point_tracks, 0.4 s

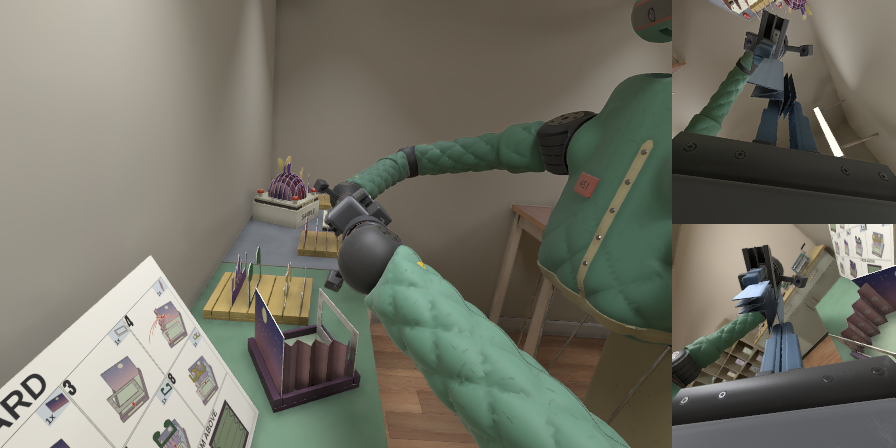R 34 5 770, 3 33 -94, -79 58 18, 0. L 38 -23 682, -4 -33 94, -69 -68 -26, 14. Camera 519, 8 -94 -33
0: (348.2, 208.0, 0.883)
1: (355.9, 222.3, 0.768)
2: (348.0, 228.1, 0.772)
10: (363.6, 234.1, 0.569)
11: (349.8, 203.7, 0.678)
12: (362.5, 216.6, 0.687)

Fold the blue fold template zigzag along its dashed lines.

0: (348.0, 208.3, 0.884)
1: (356.5, 222.6, 0.769)
2: (348.1, 228.2, 0.772)
10: (365.5, 232.3, 0.569)
11: (353.5, 203.4, 0.678)
12: (363.1, 214.2, 0.686)
